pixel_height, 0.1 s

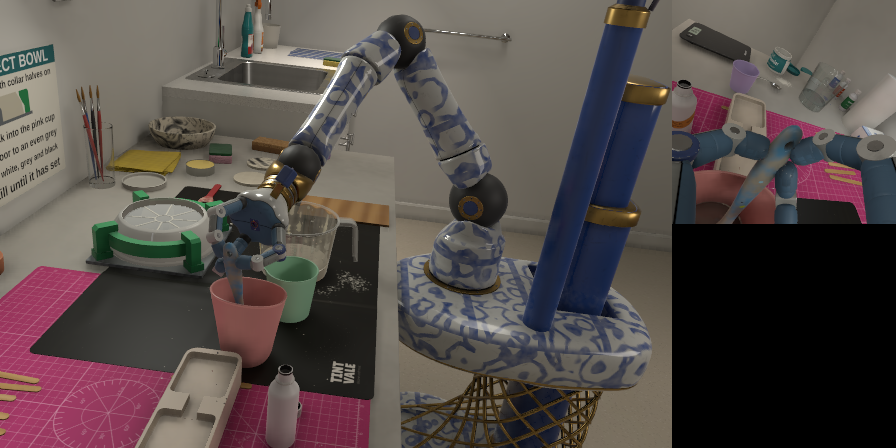R -112 374 666, -32 26 -91, -94 2 34, 15, tips 0 -20 130, 10 8 130, -11 8 130. Base. Camera 549, 4 41 91, 99 -10 0

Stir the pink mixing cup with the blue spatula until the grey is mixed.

R223260179489500498486t500512495i497488494m503488493 B500500500
